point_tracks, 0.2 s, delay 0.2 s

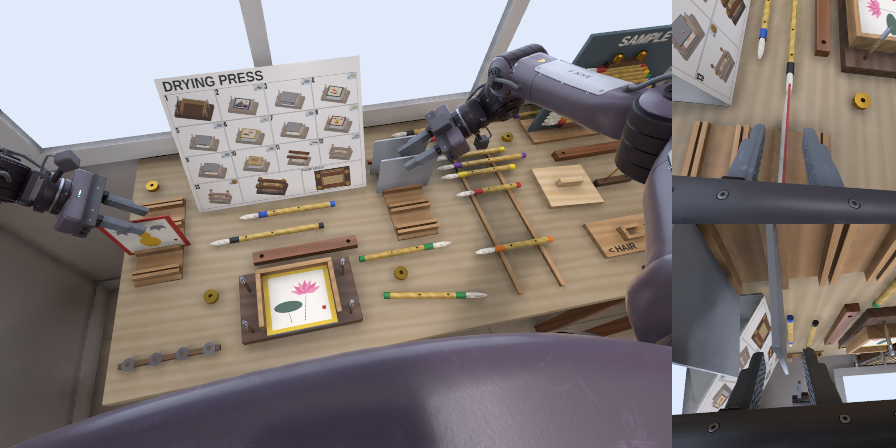R 159 -149 731, -77 45 45, 19 84 -50, 35. L -390 -8 647, 64 31 71, 19 82 -53, 35. Base. Head -12 59. Camera 1457, 0 -51 -86
0: (456.7, 125.2, 0.677)
1: (402.6, 147.5, 0.745)
2: (410.0, 165.6, 0.717)
10: (63.9, 196.9, 0.562)
11: (136.3, 230.4, 0.632)
12: (139.8, 207.9, 0.661)
base: (0.000, 0.000, 0.000)
head: (-0.202, 1.030)

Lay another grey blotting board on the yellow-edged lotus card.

0: (456.5, 125.1, 0.677)
1: (404.8, 153.1, 0.736)
2: (407.5, 159.7, 0.726)
10: (63.8, 197.0, 0.561)
11: (137.4, 223.2, 0.641)
12: (138.7, 214.9, 0.651)
head: (-0.199, 1.027)
